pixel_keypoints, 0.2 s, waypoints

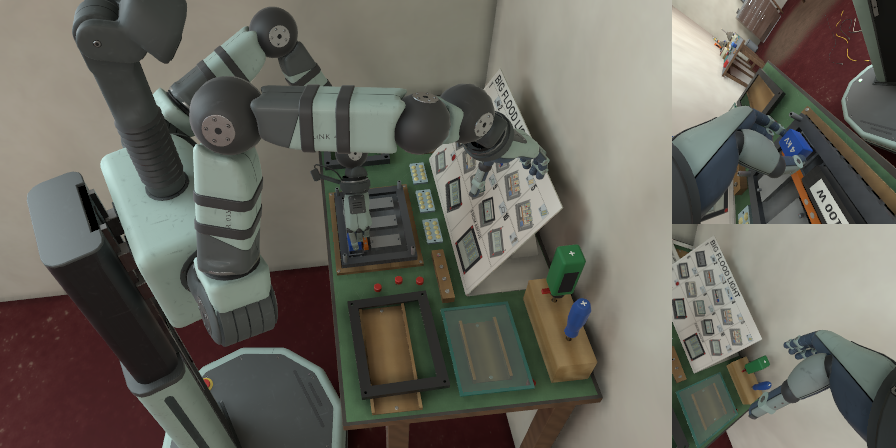R 247 -68 869, 8 63 77, 88 -40 24, 81, tips 13 -10 103, 18 89 104, 3 90 105, -11 90 102. L 42 33 1320, 7 63 78, -10 -77 63, 19, tips 14 -18 104, 13 -62 105, 5 -38 53, -9 -36 47. Base. Camera 1869, -8 -63 -77

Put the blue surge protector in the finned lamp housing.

R677337500 L515469502518514498519528505t501490498i501509498m500500500r500500500 B500500500
